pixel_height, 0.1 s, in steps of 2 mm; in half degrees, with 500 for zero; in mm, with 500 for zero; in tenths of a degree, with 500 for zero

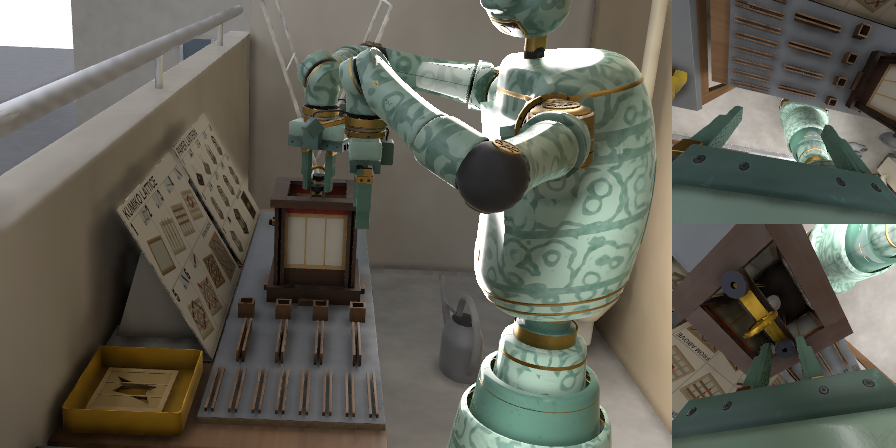R -18 408 1523, 0 100 0, 93 0 -37, 34. L 56 371 1238, 0 100 0, -1 0 100, 110. Base. Camera 1415, 1 31 95, 100 -4 0

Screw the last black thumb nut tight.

R317183504500456500500 L360208522 B500500500
